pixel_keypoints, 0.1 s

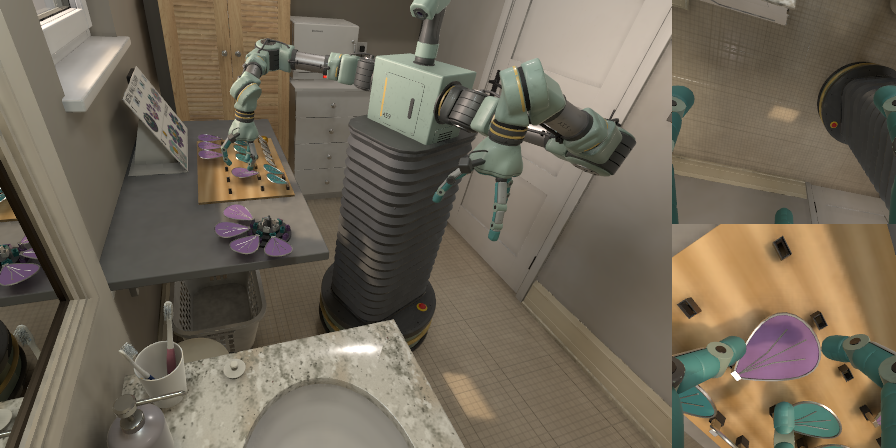R -321 -213 1229, -19 82 54, -73 -49 48, 67, tips 0 -42 147, 36 20 147, -36 21 147. L 287 -30 725, -9 81 58, -88 -33 33, 142, tips 0 82 147, 71 -41 147, -71 -41 147. Base. Camera 645, 9 -81 -58

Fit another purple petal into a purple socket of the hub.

R408361504415419502398402506t500500500i500500500m500500500 B500500500
